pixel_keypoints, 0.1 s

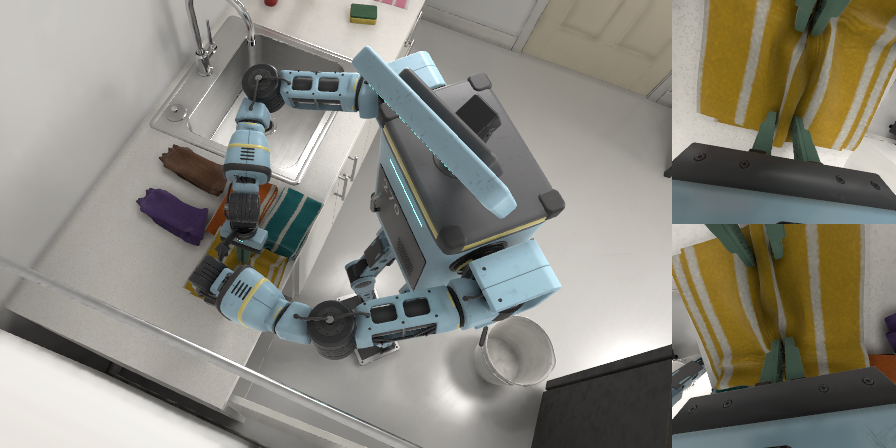R -249 90 1319, -15 62 77, -94 -33 8, 6. L -289 187 1269, -5 35 93, 94 34 -8, 23. Base. Camera 2173, 7 -43 -90

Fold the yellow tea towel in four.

R408508502414551502402545502 L382590503398611502382602503 B500500500
